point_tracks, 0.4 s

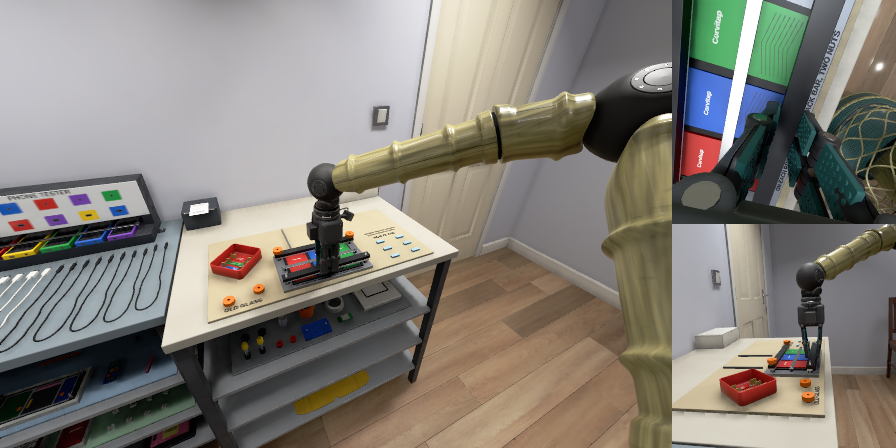R -24 107 672, -1 87 49, 39 46 -80, 20. Camera 475, 0 -87 -50
0: (325.9, 224.1, 0.613)
1: (323.7, 258.2, 0.688)
2: (328.9, 266.7, 0.656)

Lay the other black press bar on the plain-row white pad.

0: (326.4, 224.9, 0.613)
1: (324.2, 259.6, 0.685)
2: (328.7, 266.9, 0.658)
